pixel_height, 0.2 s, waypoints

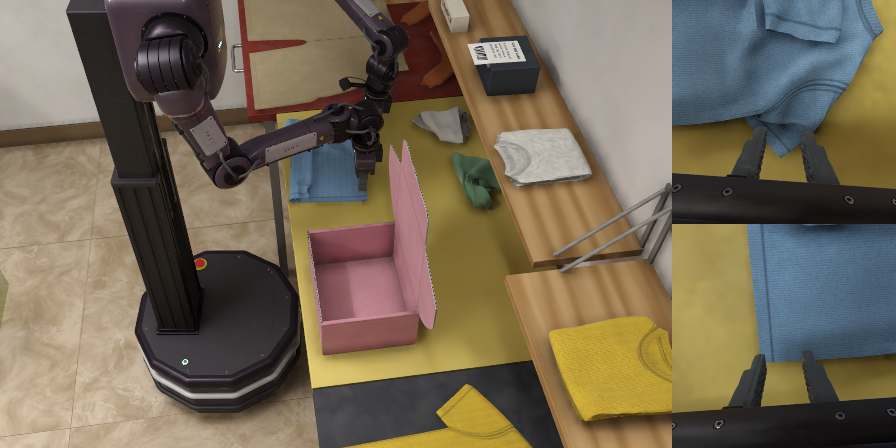R 55 1347 1335, -4 100 0, -5 0 100, 36. L 75 1345 1531, -15 99 2, 10 0 100, 35. Base. Camera 1397, -1 75 66, 100 1 0

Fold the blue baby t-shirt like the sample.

R362182042499501501500 L366131043500501504500 B500500500
